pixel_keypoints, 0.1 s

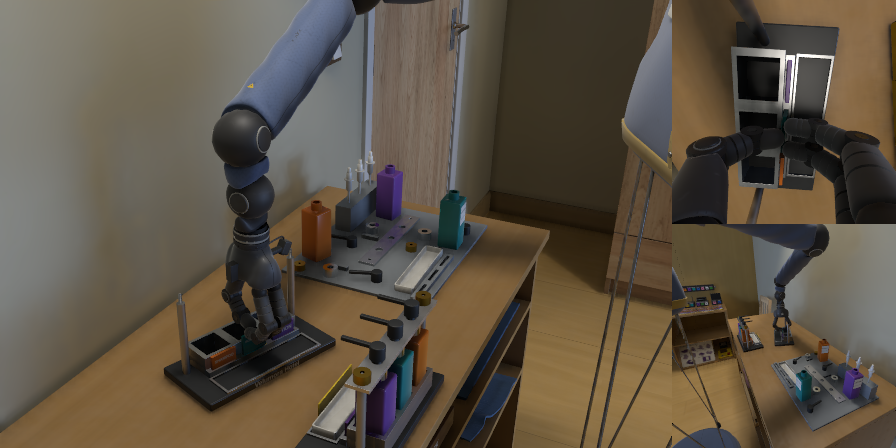R -143 188 1406, -3 89 45, 69 34 -64, 0, tips 0 -11 158, 15 9 160, -15 9 160. Base. Camera 841, 1 -90 -43

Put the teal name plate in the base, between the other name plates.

R416574501t500506496i500495497m500495497 B500500500
